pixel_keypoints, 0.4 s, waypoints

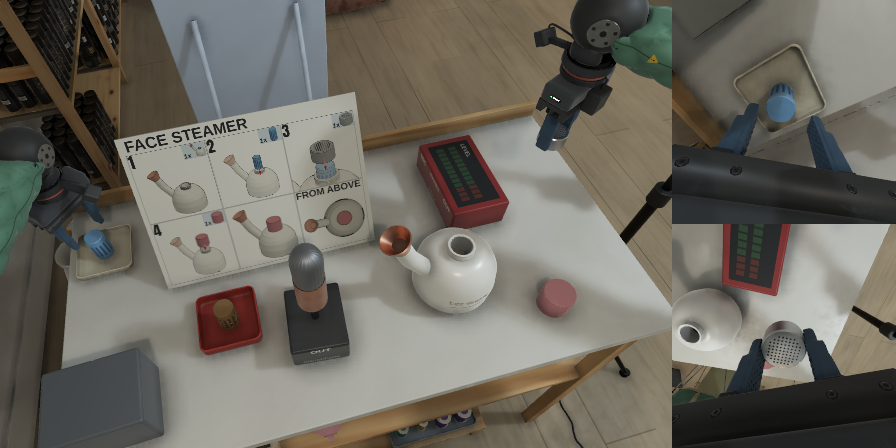R 360 -148 785, 4 58 82, 76 -54 35, 44. L -480 12 908, 3 57 82, -44 74 -50, 56. Base. Camera 824, -3 -57 -82

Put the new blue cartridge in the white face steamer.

R743275500706377502725354497 L228463534 B500500500
